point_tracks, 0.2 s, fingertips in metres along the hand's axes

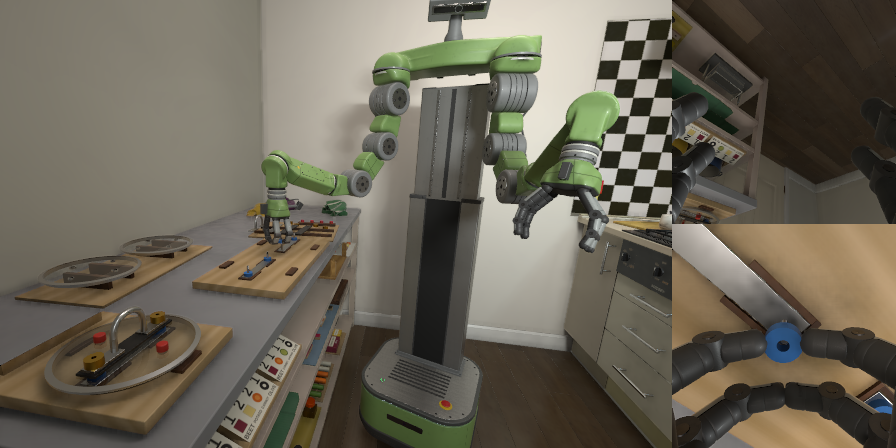R -193 65 1048, -4 98 21, 55 20 -81, 18, tips 18 -17 131, 18 17 131, -18 6 130, -18 -6 130. L 421 25 624, -30 95 0, 60 19 -78, 96, tips 18 56 147, 18 -56 147, -18 -56 147, -18 56 147. Base. Camera 344, 3 -98 -22
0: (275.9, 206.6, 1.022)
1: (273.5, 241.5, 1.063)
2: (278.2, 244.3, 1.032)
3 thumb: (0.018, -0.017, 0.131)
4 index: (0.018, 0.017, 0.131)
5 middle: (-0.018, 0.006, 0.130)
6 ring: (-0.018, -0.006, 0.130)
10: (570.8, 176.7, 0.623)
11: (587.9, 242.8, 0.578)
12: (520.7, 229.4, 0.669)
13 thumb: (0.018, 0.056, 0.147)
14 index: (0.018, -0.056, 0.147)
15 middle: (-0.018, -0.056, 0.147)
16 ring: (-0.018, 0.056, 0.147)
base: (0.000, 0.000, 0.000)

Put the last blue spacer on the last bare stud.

0: (275.8, 207.4, 1.023)
1: (274.4, 242.8, 1.057)
2: (277.2, 244.5, 1.039)
3 thumb: (0.018, -0.013, 0.129)
4 index: (0.018, 0.012, 0.129)
5 middle: (-0.018, 0.003, 0.129)
6 ring: (-0.018, -0.003, 0.129)
10: (570.6, 176.7, 0.623)
11: (588.2, 242.9, 0.578)
12: (520.4, 229.4, 0.669)
14 index: (0.018, -0.057, 0.147)
15 middle: (-0.018, -0.057, 0.147)
16 ring: (-0.018, 0.057, 0.147)
